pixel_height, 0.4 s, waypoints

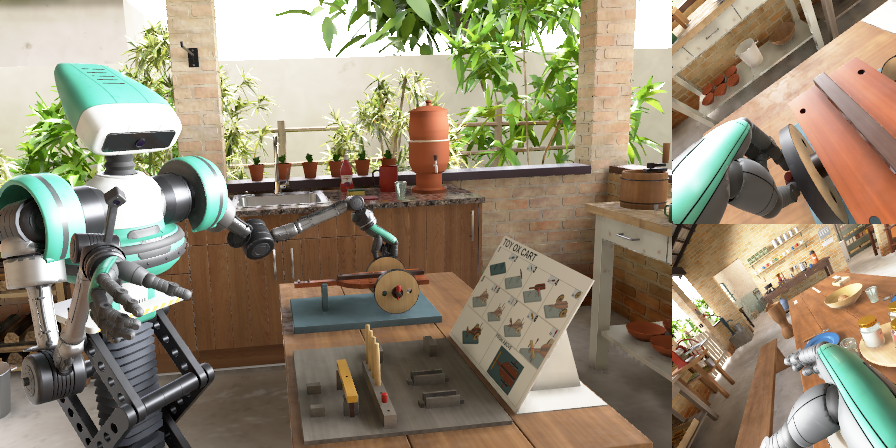R -251 252 769, 89 34 -30, -29 -8 -95, 96, tips 15 -12 123, 21 106 124, 4 106 125, -13 107 122, -28 104 102. L 135 491 1790, -8 99 -10, -99 -9 -10, 8, tips 15 -30 124, 16 -61 126, 7 -45 63, -10 -43 56, -22 -41 51. Base. Camera 603, -1 19 98, 100 4 0

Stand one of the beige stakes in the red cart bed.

R159303351 L384264117500500500503t500502500i499497499m500501506r500502506l500501506 B500500500
